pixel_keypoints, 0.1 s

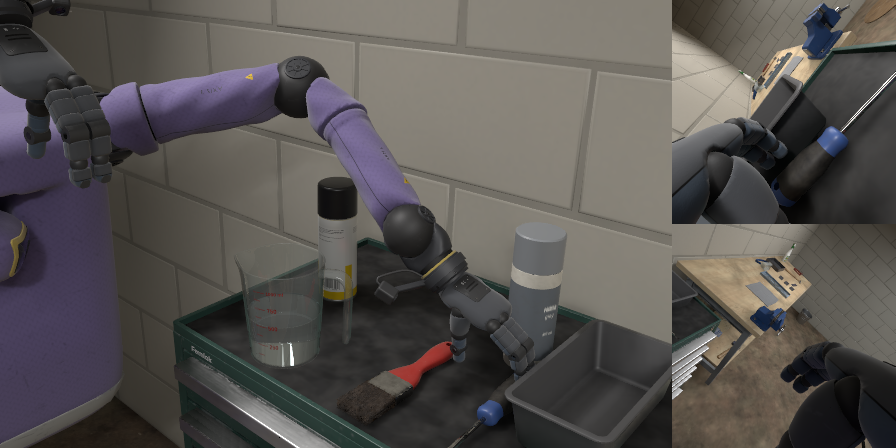R -243 -60 625, 0 93 37, 72 26 -64, 83, tips 17 -11 104, 26 92 107, 7 92 107. L 202 181 921, 27 90 35, -69 -7 72, 83, tips 17 11 104, 26 -92 107, 7 -92 107. Camera 557, 0 -93 -37

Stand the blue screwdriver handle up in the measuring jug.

R206190500201382500256416500 L637596504622703502689729503t500500500i500500500
